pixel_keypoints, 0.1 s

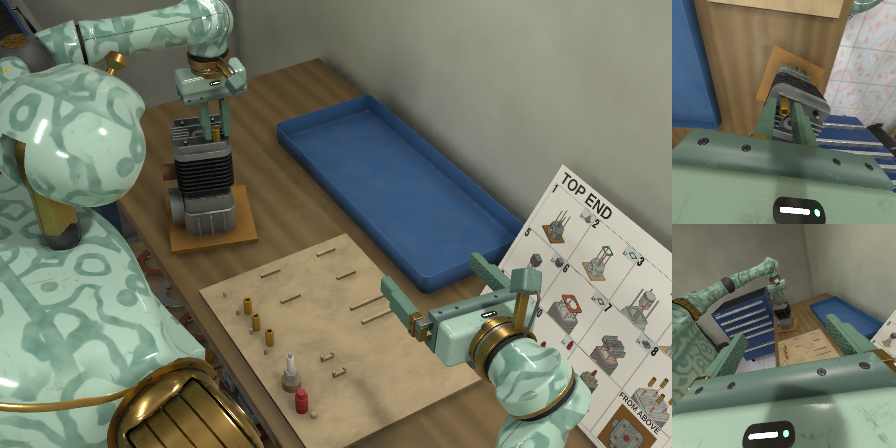R 115 61 1052, -44 -52 74, 90 -21 38, 110. L -209 -165 1578, 0 77 64, -92 25 -30, 22. Base. Camera 1109, -1 -77 -64

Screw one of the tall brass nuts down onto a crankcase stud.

R655671500 L373268499375361500385355499 B500500500
